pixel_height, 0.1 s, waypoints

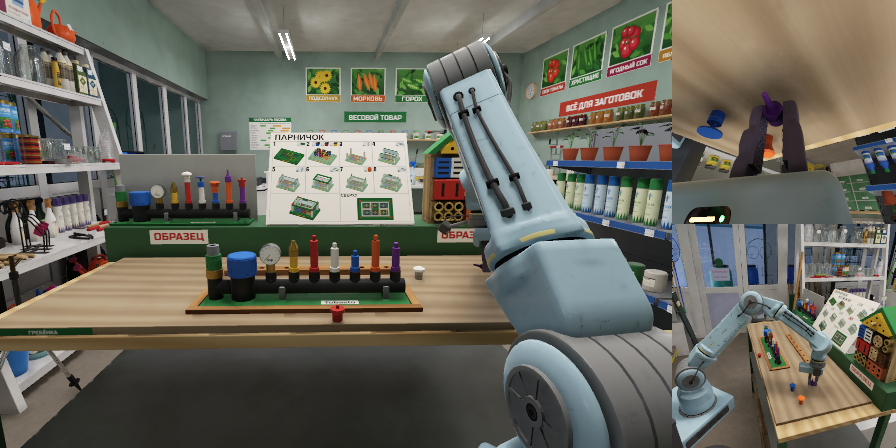R 340 236 774, 8 99 -10, 41 6 91, 16. Base. Camera 288, 0 18 98, 100 0 0

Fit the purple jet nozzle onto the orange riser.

R460244103505488547492 B500500500
